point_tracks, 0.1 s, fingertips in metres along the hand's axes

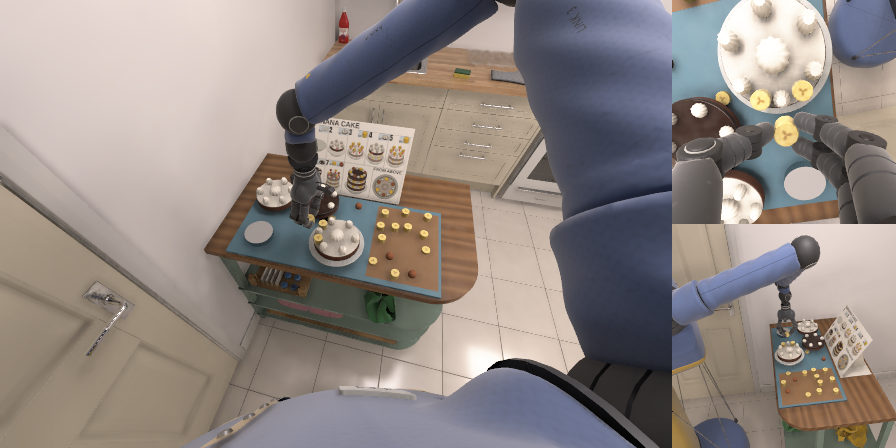R -83 -26 846, 0 62 79, -48 69 -54, 19, tips 0 -21 176, 15 20 178, -15 20 177. Base. Head -8 51. Camera 1635, 0 -62 -78
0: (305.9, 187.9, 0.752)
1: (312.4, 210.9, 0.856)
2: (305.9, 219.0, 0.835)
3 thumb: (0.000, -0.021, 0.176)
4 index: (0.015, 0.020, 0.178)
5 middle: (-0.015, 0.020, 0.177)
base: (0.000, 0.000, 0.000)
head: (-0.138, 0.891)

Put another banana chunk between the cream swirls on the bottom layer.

0: (314.8, 193.9, 0.725)
1: (319.0, 218.6, 0.826)
2: (315.8, 224.2, 0.812)
3 thumb: (0.000, -0.014, 0.174)
4 index: (0.015, 0.014, 0.176)
5 middle: (-0.015, 0.015, 0.176)
